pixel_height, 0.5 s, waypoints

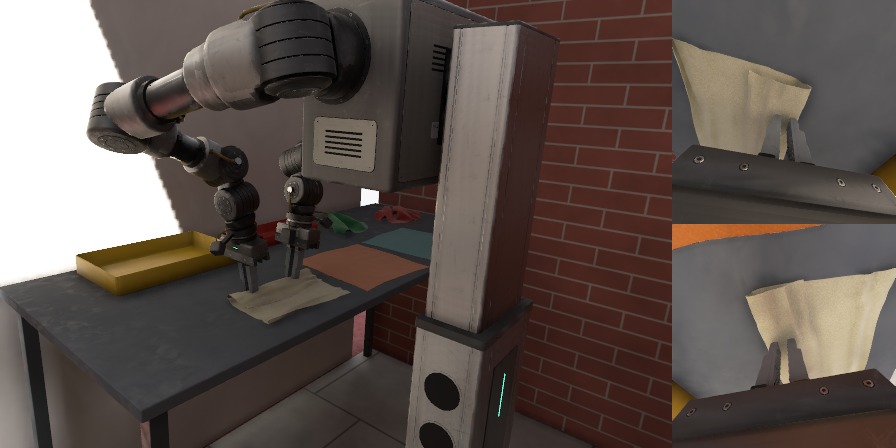R -92 417 1113, -10 99 -13, 77 0 -64, 11. L -180 417 1017, 11 99 12, -76 1 64, 10. Base. Camera 448, 1 25 97, 100 -4 0

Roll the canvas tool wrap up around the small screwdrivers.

R288271030500500500500 L245284029500500500500 B500500500
